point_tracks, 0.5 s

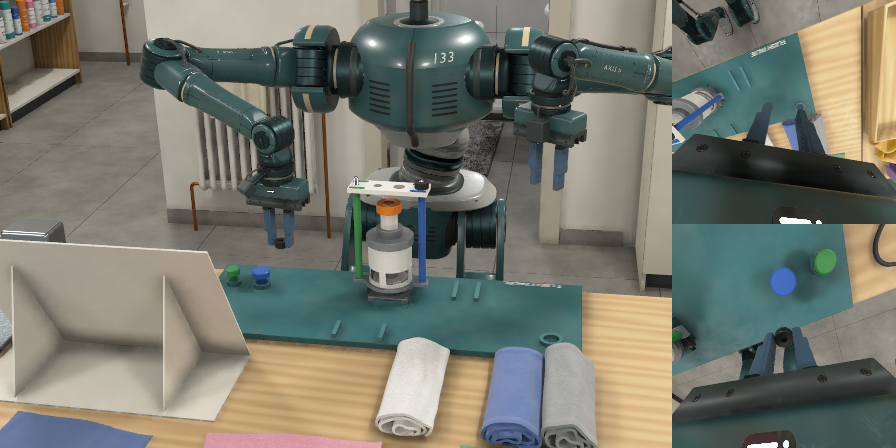R -105 29 1941, 4 91 40, -92 -12 37, 25. L 351 -74 1702, 4 91 40, 72 26 -65, 34. Base. Camera 886, -4 -92 -40
0: (275.6, 179.1, 1.892)
1: (290.5, 239.5, 1.932)
2: (269.3, 236.6, 1.949)
10: (549.7, 109.1, 1.654)
11: (560.0, 182.0, 1.685)
12: (532.6, 174.7, 1.719)
base: (0.000, 0.000, 0.000)

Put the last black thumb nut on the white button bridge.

0: (281.2, 135.8, 1.837)
1: (290.6, 197.9, 1.883)
2: (279.8, 197.7, 1.886)
10: (549.6, 109.5, 1.654)
11: (559.9, 182.4, 1.685)
12: (532.5, 175.0, 1.720)
